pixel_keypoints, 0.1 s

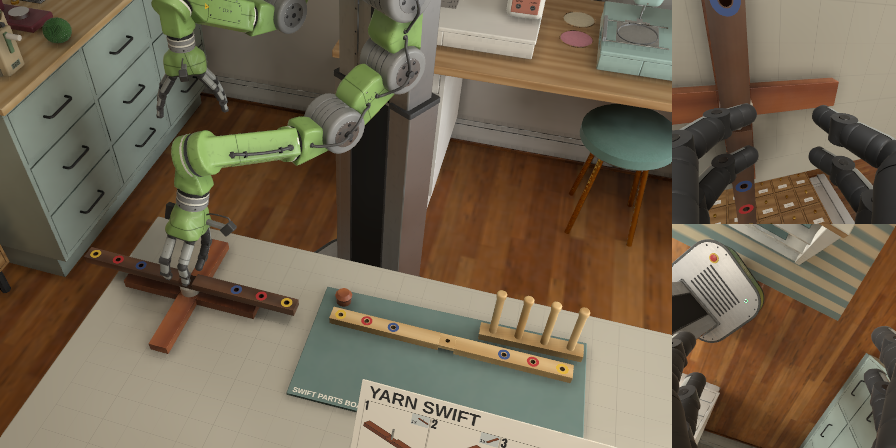R -334 -275 1584, 0 74 67, -99 12 -13, 126, tips 18 -74 147, 18 74 147, -18 74 147, -18 -74 147. L -300 89 1346, -20 84 49, -27 44 -86, 41, tips 19 28 147, 18 -29 147, -18 -28 146, -18 29 147. Base. Camera 1991, -1 -71 -71

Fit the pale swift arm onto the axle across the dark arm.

R349253500 L382504485362596470373580471t500499500i500500500m500500501r500500500 B500500500
